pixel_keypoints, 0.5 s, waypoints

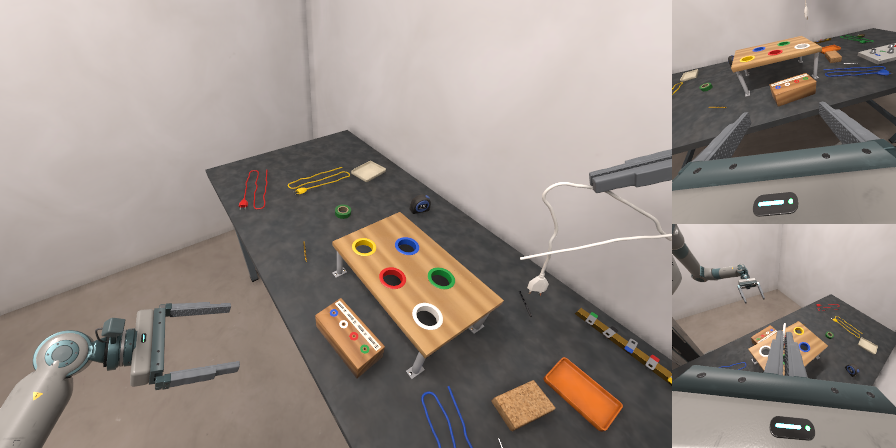R 403 -65 454, -84 23 49, 23 -66 71, 4. L -227 235 632, 85 7 52, 36 64 -68, 128. Base. Head -3 43. Camera 759, 0 -73 -68

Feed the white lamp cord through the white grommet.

R805377556722445488714434482 L327676500397715500388621500 B500500500
